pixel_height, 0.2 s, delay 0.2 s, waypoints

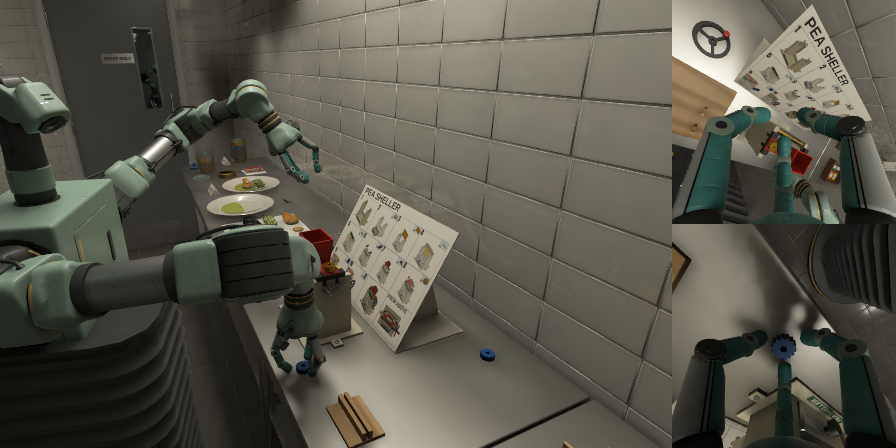R -81 601 724, 0 100 0, -67 0 74, 44, tips 0 -30 146, 26 15 147, -25 16 146. L -79 290 1104, 57 82 -2, 82 -56 12, 36, tips 0 26 147, 22 -13 147, -22 -13 146. Base. Camera 618, -1 37 93, 100 2 0

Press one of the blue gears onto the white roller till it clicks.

R302364015500500500487t500507501i493496500m505496500 L307173328500500500501t500499500i500500500m500500500 B500500500
